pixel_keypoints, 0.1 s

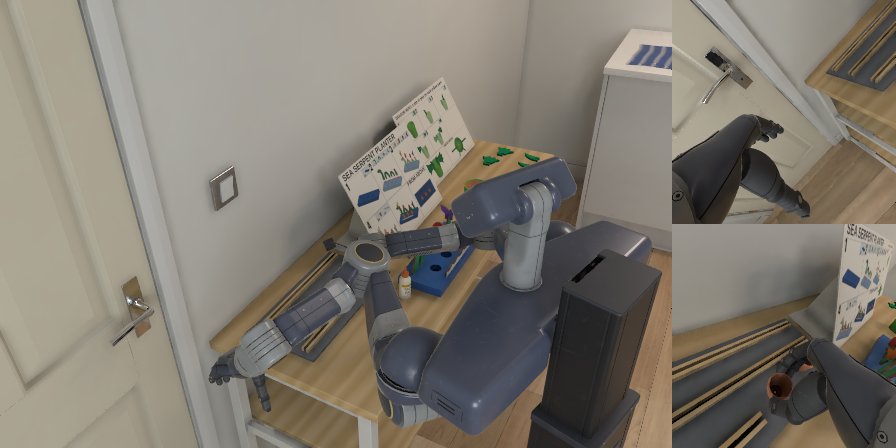R 20 159 1686, -29 80 53, 3 -55 84, 33, tips 15 22 124, 24 69 125, 6 70 125, -10 41 57, -22 41 51. L -174 327 1234, 5 84 55, 69 37 -63, 96, tips 15 12 123, 21 -106 124, 4 -106 125, -13 -107 122, -28 -104 102. Base. Camera 1891, -5 -83 -55

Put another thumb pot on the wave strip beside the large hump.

R520532497506589501507576494t501514497i499493498m500496499r499501499l500501500 L404679500 B500500500
